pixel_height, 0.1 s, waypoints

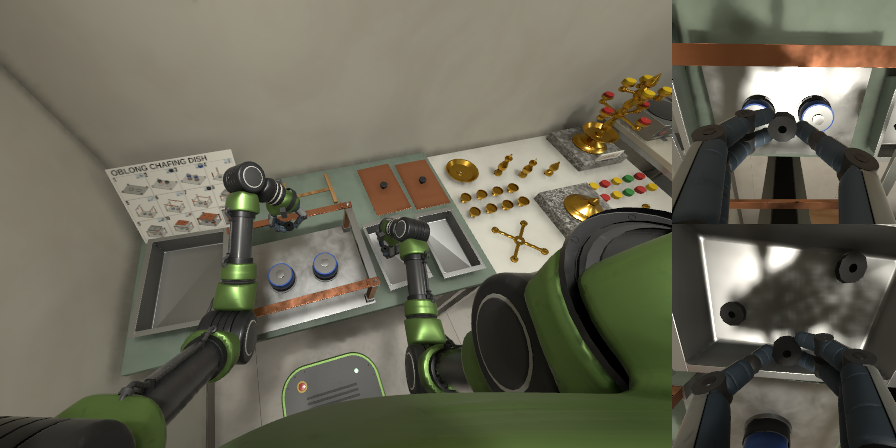R 178 863 438, 0 100 0, 49 0 -87, 20, tips 0 -18 145, 12 19 146, -12 19 146. L -144 692 430, 0 100 0, 98 0 18, 20, tips 0 19 144, 12 -18 146, -12 -18 146. Base. Camera 930, 0 85 53, 100 0 0

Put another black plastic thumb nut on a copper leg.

R385244087500499500486t500510496i500490497m500492498 L287221258500501500485t500487496i500512495m500512495 B500500500
